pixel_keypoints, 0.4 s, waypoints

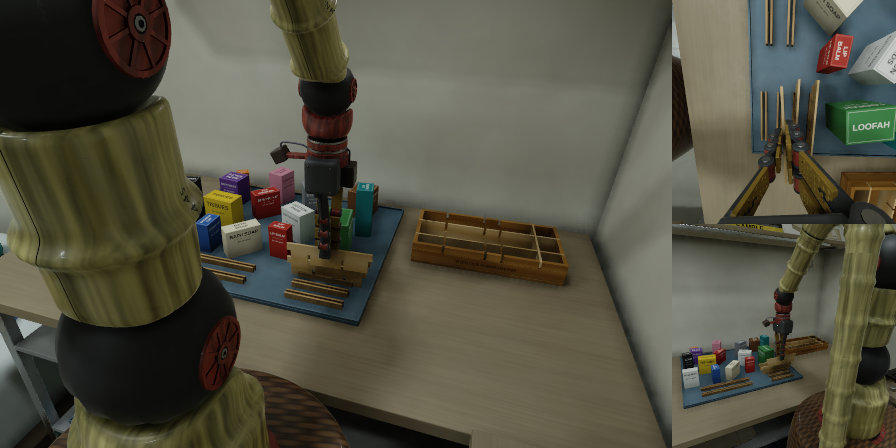R -18 42 779, -2 87 49, 23 -47 85, 3. Base. Camera 515, 1 -87 -49

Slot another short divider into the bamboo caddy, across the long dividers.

R555423545552515543548508537 B500500500
